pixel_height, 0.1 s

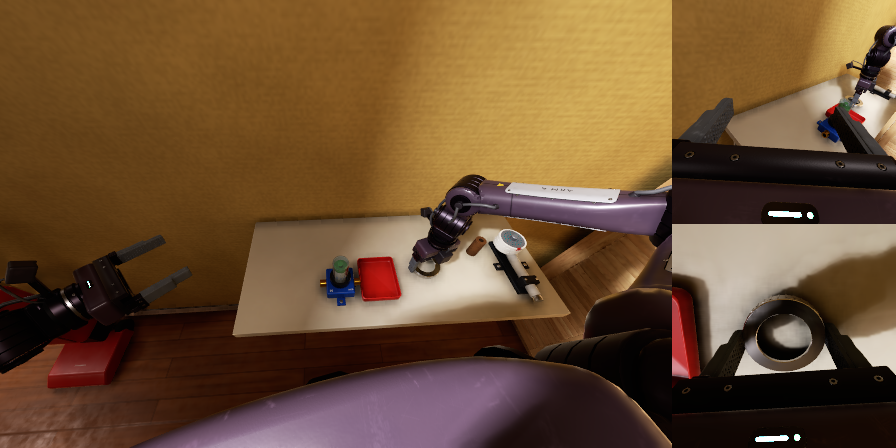R 275 621 346, 0 100 0, 94 0 33, 86. L -321 381 226, 65 17 74, 76 -8 -65, 110. Base. Camera 641, 0 78 63, 100 0 0

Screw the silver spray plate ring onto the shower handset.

R429257049504494499490 L168256261500500500500 B500500500
